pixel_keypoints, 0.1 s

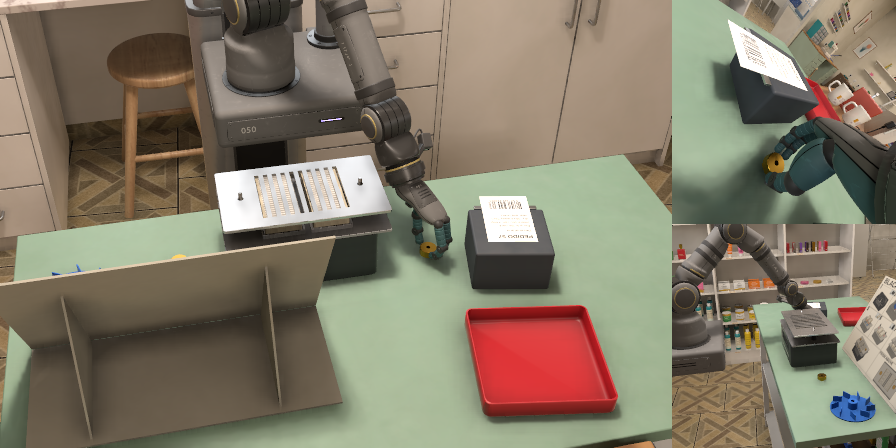R 150 34 1446, 0 77 63, 58 52 -63, 26, tips 11 19 104, 20 57 105, 5 58 105. Base. Camera 1748, 0 -77 -64

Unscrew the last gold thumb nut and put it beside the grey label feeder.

R597423489581500491603527487t501494500i500506500m500506500
